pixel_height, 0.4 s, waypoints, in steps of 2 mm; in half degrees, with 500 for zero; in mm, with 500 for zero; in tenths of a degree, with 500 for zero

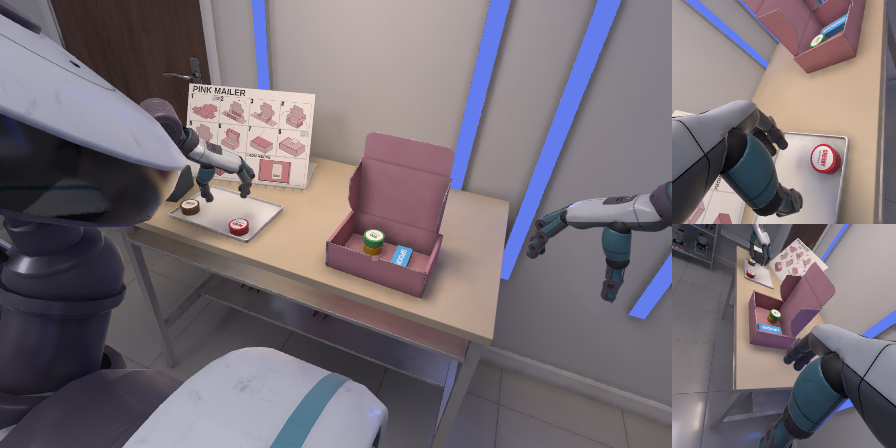R 426 438 507, -1 100 0, -58 0 82, 110, tips 21 -8 153, 30 123 154, 6 123 155. L -268 538 882, -7 97 24, -93 2 -36, 66, tips 22 -14 154, 30 -101 155, 5 -101 154. Base. Camera 1445, 2 58 82, 100 -4 0

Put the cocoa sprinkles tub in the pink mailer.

R570268503500500500499t500500500i500499500m500499500 L183186443495465499500t500500500i500500500m500501500 B500500500
